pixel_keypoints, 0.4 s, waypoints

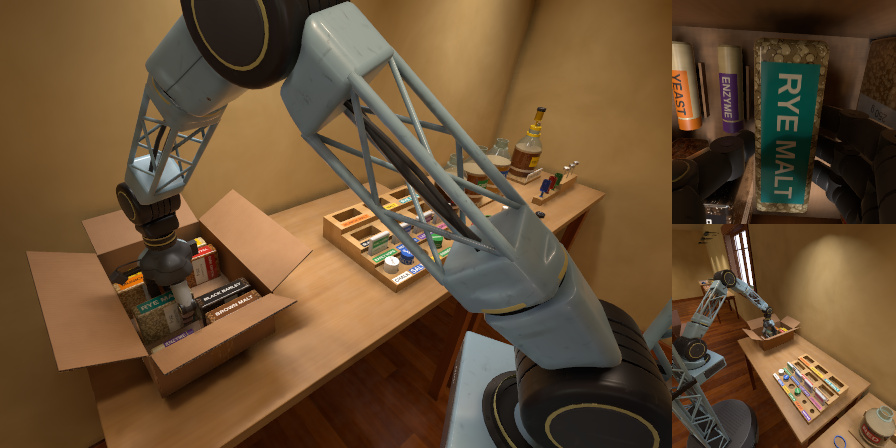R -354 185 804, -4 84 54, -67 -42 61, 47, tips 0 -36 176, 30 34 178, 0 34 178, -30 34 178. Base. Camera 667, 5 -84 -54

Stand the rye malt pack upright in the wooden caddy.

R332558500349630506339610495t500506500i500504500m500492501r500504500 B500500500
